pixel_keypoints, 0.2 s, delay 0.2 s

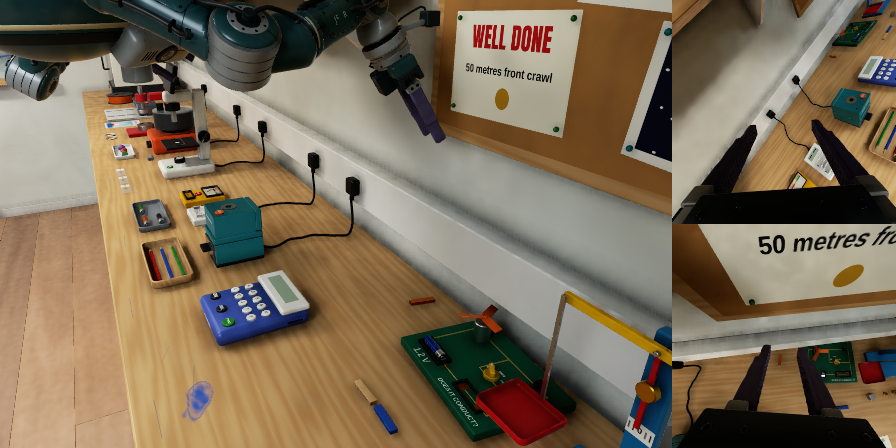R 157 -153 819, 52 71 47, 24 40 -88, 38. L -367 -370 1169, 83 52 19, -31 72 -61, 80. Camera 537, 0 -91 -41

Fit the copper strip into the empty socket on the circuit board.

R559305521 L301246514
